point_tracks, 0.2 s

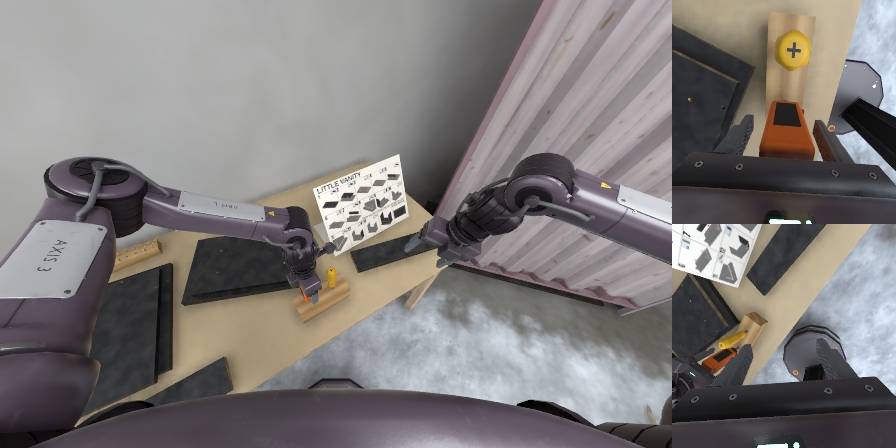R 224 78 565, -25 48 84, 90 44 1, 80. L -85 195 680, 0 64 77, 53 66 -54, 75. Base. Head 0 50. Camera 1571, 0 -64 -77
0: (457.7, 232.8, 0.464)
1: (406.2, 245.2, 0.565)
2: (441.6, 262.7, 0.566)
10: (302.5, 268.2, 0.587)
11: (314.4, 300.5, 0.654)
12: (300.0, 275.0, 0.706)
base: (0.000, 0.000, 0.000)
head: (-0.001, 0.871)

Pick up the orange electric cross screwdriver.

0: (457.7, 232.8, 0.464)
1: (406.2, 245.2, 0.564)
2: (441.6, 262.7, 0.566)
10: (302.7, 269.5, 0.592)
11: (314.6, 301.3, 0.659)
12: (300.3, 275.9, 0.711)
